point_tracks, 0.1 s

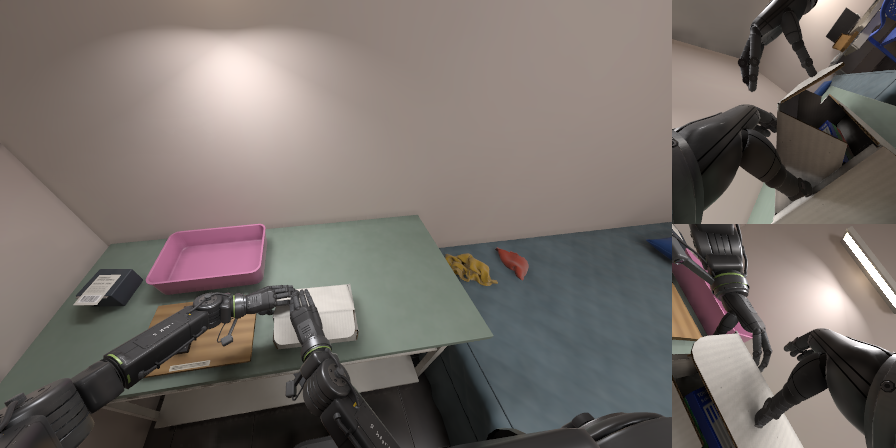R -87 235 590, -7 8 99, -48 -88 4, 81, tips 13 -11 103, 18 88 104, 3 89 105, -11 90 103, -24 88 86. L -154 247 675, 54 36 76, -80 52 32, 78, tips 14 6 103, 18 -80 106, 3 -90 105, -10 -90 102, -24 -88 86. Base. Head -9 43. Camera 757, 0 -73 -68
0: (297.8, 330.3, 0.471)
1: (311.1, 329.4, 0.588)
2: (293.1, 295.4, 0.592)
3: (0.013, -0.011, 0.103)
4: (0.018, 0.088, 0.104)
5: (0.003, 0.089, 0.105)
6: (-0.011, 0.090, 0.103)
7: (-0.024, 0.088, 0.086)
10: (251.2, 301.2, 0.584)
11: (272.4, 311.4, 0.691)
12: (296.0, 298.4, 0.660)
13: (0.014, 0.006, 0.103)
14: (0.018, -0.080, 0.106)
15: (0.003, -0.090, 0.105)
16: (-0.010, -0.090, 0.102)
17: (-0.024, -0.088, 0.086)
base: (0.000, 0.000, 0.000)
head: (-0.151, 0.749)

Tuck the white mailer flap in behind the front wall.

0: (296.8, 327.9, 0.477)
1: (310.7, 329.6, 0.592)
2: (291.6, 296.3, 0.599)
4: (0.018, 0.089, 0.104)
10: (252.0, 290.2, 0.602)
11: (269.0, 304.6, 0.705)
12: (293.6, 290.1, 0.685)
13: (0.013, 0.009, 0.104)
14: (0.018, -0.075, 0.108)
17: (-0.024, -0.087, 0.086)
